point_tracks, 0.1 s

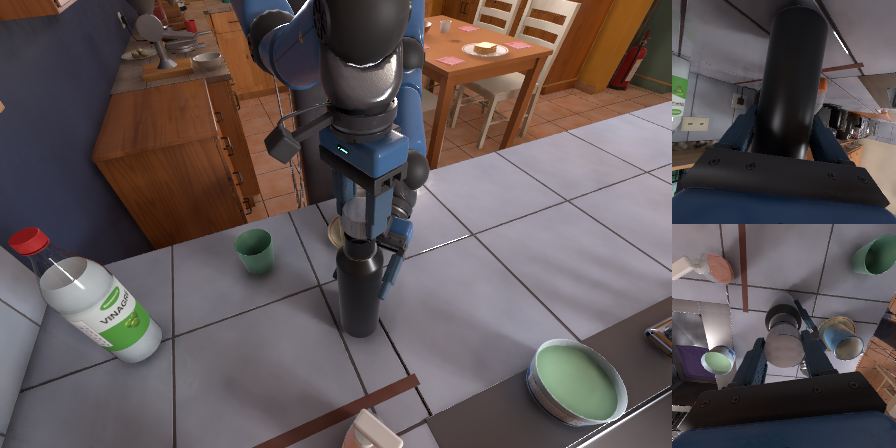R 33 -12 408, 5 71 70, -62 -53 58, 48. L 42 98 518, -41 88 -24, 88 31 -37, 70. Camera 559, -5 -71 -70
0: (360.4, 129.6, 0.324)
1: (378.0, 227.8, 0.388)
2: (343.4, 201.3, 0.428)
10: (386.6, 218.5, 0.547)
11: (385.2, 292.0, 0.501)
12: (336.2, 271.5, 0.535)

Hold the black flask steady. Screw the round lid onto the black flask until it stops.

0: (360.5, 130.2, 0.324)
1: (375.0, 225.9, 0.391)
2: (346.1, 203.7, 0.425)
10: (386.4, 218.2, 0.547)
11: (381.3, 290.2, 0.504)
12: (339.0, 272.5, 0.533)
